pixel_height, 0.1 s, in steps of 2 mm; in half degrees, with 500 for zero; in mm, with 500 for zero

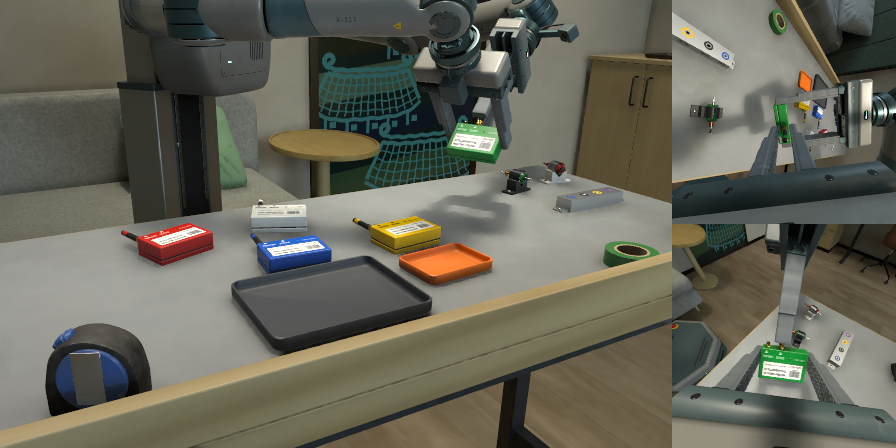R 231 184 947, 36 75 55, 83 2 -56, 79. L 244 159 978, -44 64 -63, -34 -77 -55, 22. Camera 1095, 0 34 94, 100 0 0

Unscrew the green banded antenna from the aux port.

R477135455500500500486 L482116468486521479478
